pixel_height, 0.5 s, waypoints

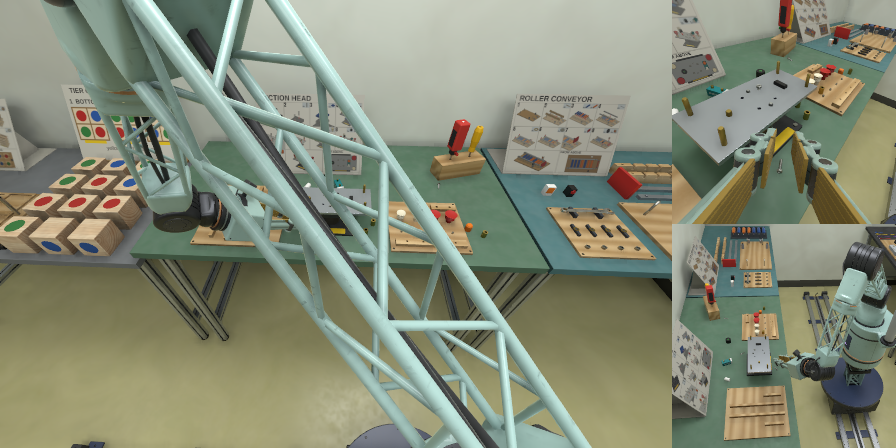R -88 576 568, 72 55 42, 50 1 -86, 24. Camera 674, 0 72 69, 100 0 0

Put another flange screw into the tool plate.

R306233038497502504500
